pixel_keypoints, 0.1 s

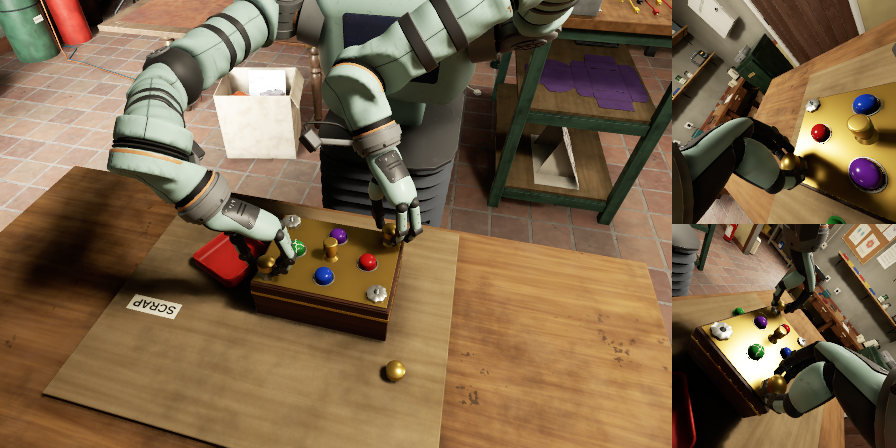R -94 51 583, 1 71 70, 99 11 -12, 23, tips 14 21 104, 21 57 105, 5 57 106. L 77 8 621, 2 71 70, -60 -56 58, 23, tips 15 -21 104, 21 -56 105, 5 -56 105. Base. Camera 558, -2 -71 -70

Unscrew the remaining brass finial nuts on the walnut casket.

R416452500416543513442567488t500498500i500502500m500502500 L560403501549488507557524494t500502500i500498500m500499500 B500500500
